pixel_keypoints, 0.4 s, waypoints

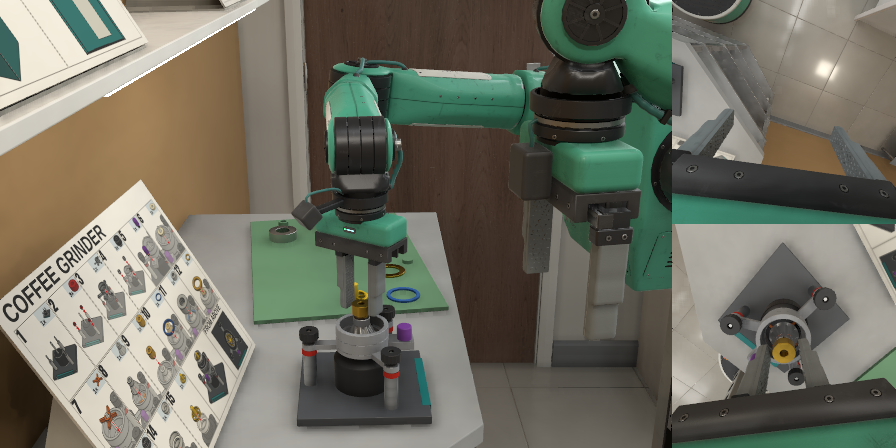R 33 101 1026, 2 94 34, -81 -18 55, 33. L 177 49 608, 3 94 34, 13 33 -93, 110. Camera 1457, -3 -94 -34

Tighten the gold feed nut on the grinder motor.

R523484501542608523506618478 L739366500
